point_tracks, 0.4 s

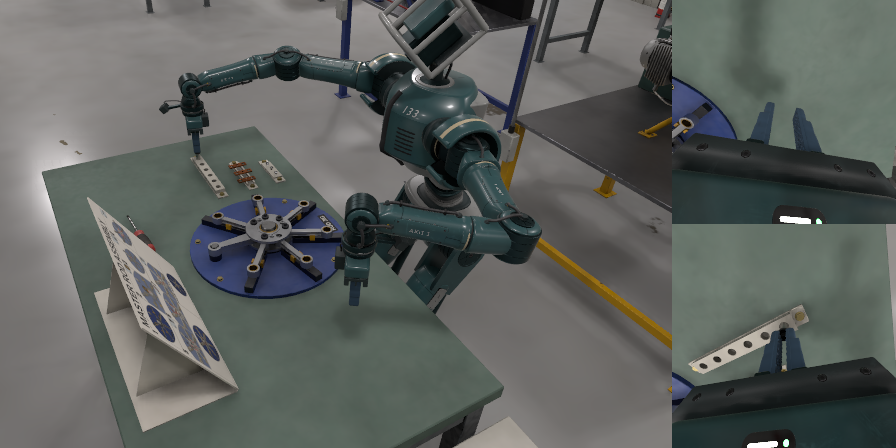R -444 -244 1774, -5 80 60, -26 -59 76, 8. L 39 146 1162, -4 80 60, -8 60 -80, 28. Base. Camera 955, 4 -80 -60
0: (191.9, 112.0, 1.702)
1: (196.0, 148.6, 1.764)
2: (195.4, 144.3, 1.785)
10: (357.5, 248.7, 1.090)
11: (353.1, 300.9, 1.143)
12: (354.3, 285.0, 1.181)
base: (0.000, 0.000, 0.000)

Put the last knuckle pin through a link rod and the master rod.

0: (191.2, 96.6, 1.664)
1: (195.3, 134.0, 1.728)
2: (194.9, 131.0, 1.743)
10: (357.6, 248.8, 1.090)
11: (353.1, 300.9, 1.143)
12: (354.3, 285.0, 1.181)
